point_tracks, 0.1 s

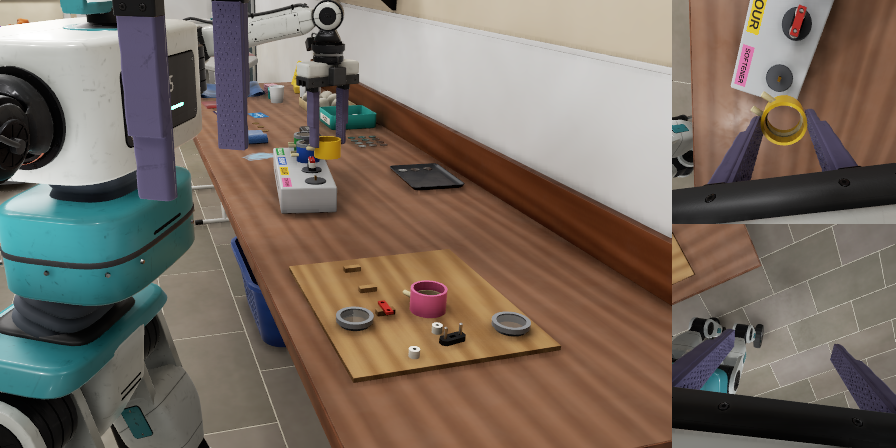R -103 -52 531, -1 94 35, -23 34 -91, 128. L -18 -182 1514, -1 94 34, 83 -18 53, 57. Base. Camera 531, 1 -94 -35
0: (189.1, -12.9, 0.488)
1: (234.1, 132.4, 0.598)
2: (152.9, 182.4, 0.463)
10: (327.1, 82.6, 1.473)
11: (341.2, 136.6, 1.534)
12: (311.7, 140.8, 1.493)
base: (0.000, 0.000, 0.000)

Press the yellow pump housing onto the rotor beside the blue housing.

0: (189.0, -13.0, 0.488)
1: (233.9, 132.4, 0.598)
2: (152.7, 182.2, 0.463)
10: (320.1, 77.1, 1.518)
11: (330.8, 129.3, 1.582)
12: (308.7, 133.8, 1.538)
